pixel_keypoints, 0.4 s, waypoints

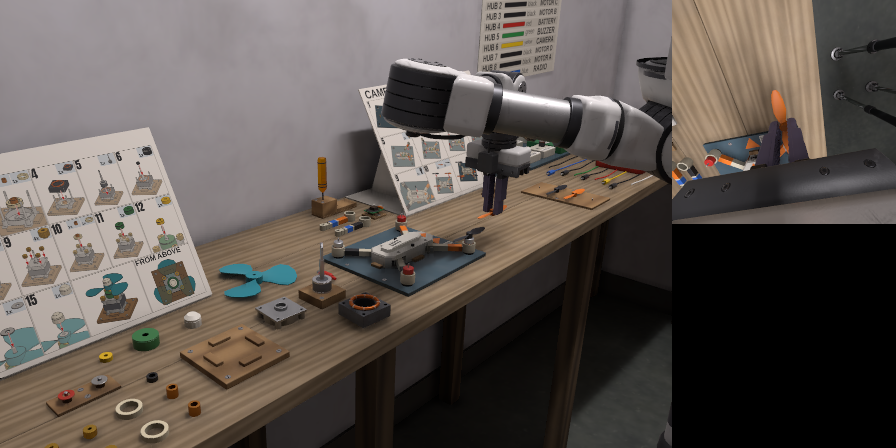R 303 -34 1243, 0 93 36, 72 25 -65, 11. Base. Camera 504, 0 -93 -36

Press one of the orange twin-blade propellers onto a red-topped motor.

R607406415599501416609505421 B500500500
